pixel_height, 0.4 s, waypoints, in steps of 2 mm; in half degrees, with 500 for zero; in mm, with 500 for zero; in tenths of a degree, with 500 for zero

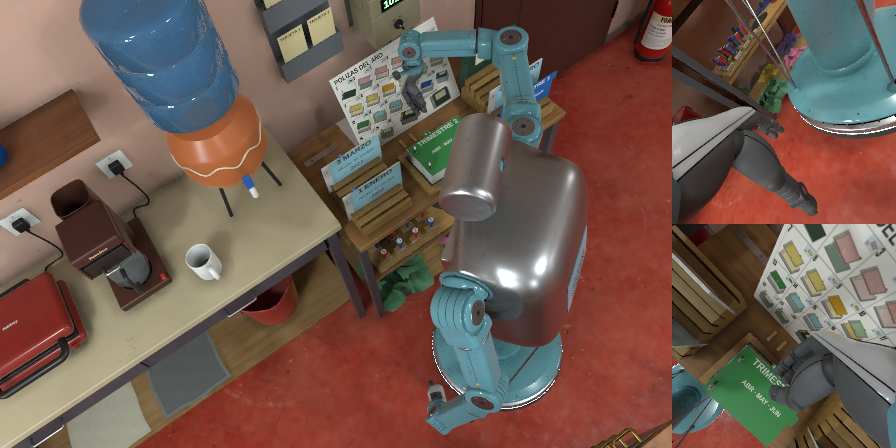R 31 1407 1162, 40 70 -60, -44 71 54, 16, tips 15 32 123, 22 64 127, 4 60 127. L 13 1921 348, 2 99 -14, 18 -14 -97, 96, tips 15 12 123, 21 -106 124, 4 -106 125. Base. Camera 2327, -15 87 48, 99 17 0

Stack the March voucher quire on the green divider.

R376110497541508522502t500498501i500500500m500500500 L439404203t500500500 B500500500
